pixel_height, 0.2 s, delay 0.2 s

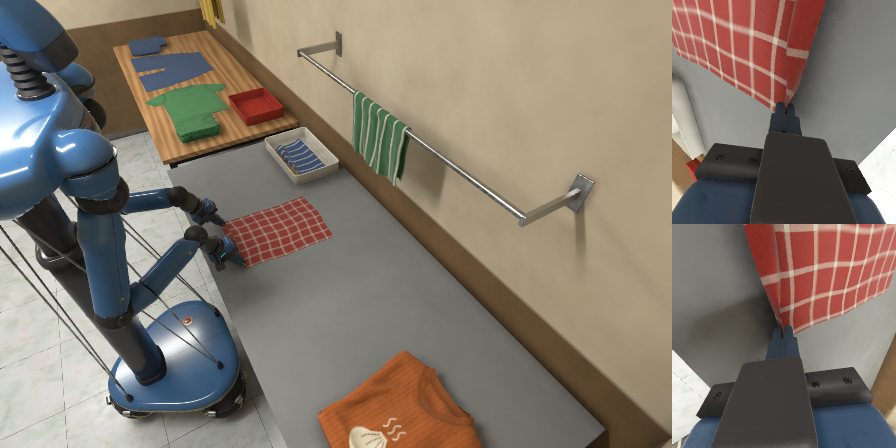R -364 1103 942, 46 85 26, 74 -53 42, 3. L -481 1103 1149, 46 85 27, -73 53 -42, 2. Base. Camera 1133, -1 70 72, 100 1 0

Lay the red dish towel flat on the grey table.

R235263027499500502497 L214223028498500502498 B500500500
